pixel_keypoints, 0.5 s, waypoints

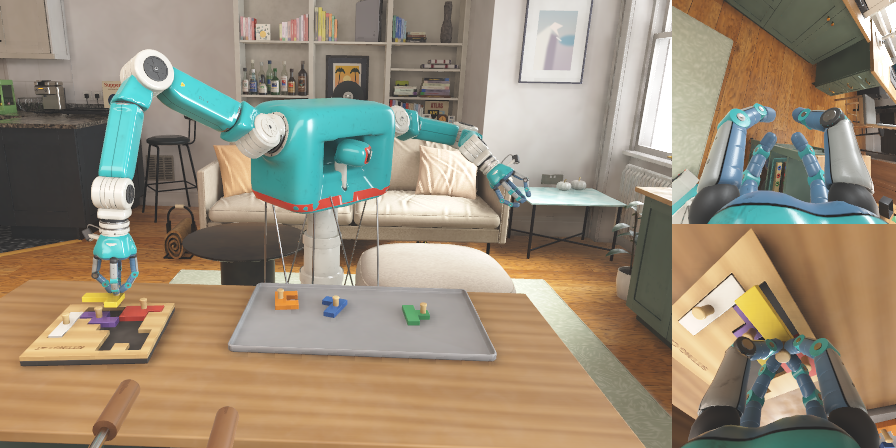R -483 141 1162, -7 97 24, 96 0 29, 7, tips 0 -11 121, 10 0 121, 0 9 121, -11 0 121. L 566 -76 1610, 63 75 -22, 62 -65 -43, 30, tips 0 22 123, 22 0 123, 0 -21 123, -21 0 123. Base. Camera 533, 2 -96 -27

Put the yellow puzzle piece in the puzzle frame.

R280527505277605506287605504t500514492i481499488m500482489r518499489 L656419500i500500500m500500500r500500500 B500500500
